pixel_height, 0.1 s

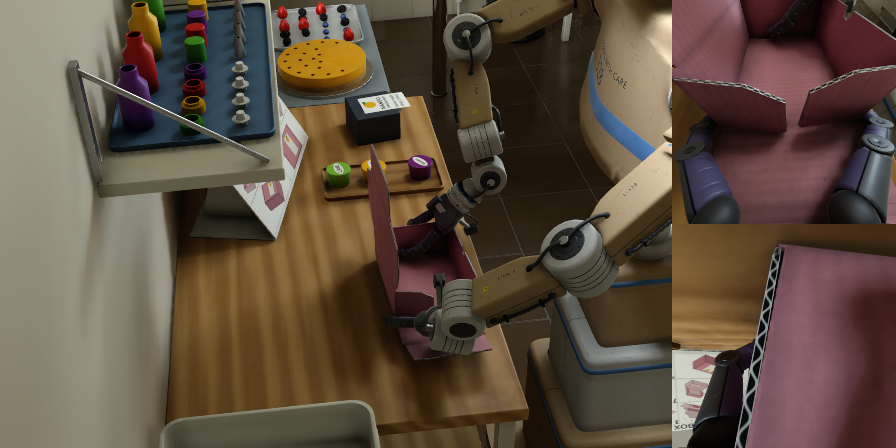R 69 1218 1576, -73 67 -11, 13 -2 -99, 5, tips 0 -13 146, 0 8 144. L 109 1210 1364, -8 56 83, 100 0 10, 126, tips 0 91 135, 0 -84 140. Base. Camera 1237, -3 59 81, 100 6 0

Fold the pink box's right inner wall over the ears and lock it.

R403249019499499501496t500510496i500492496 L430313028500500500500t500497501i500500500 B500500500
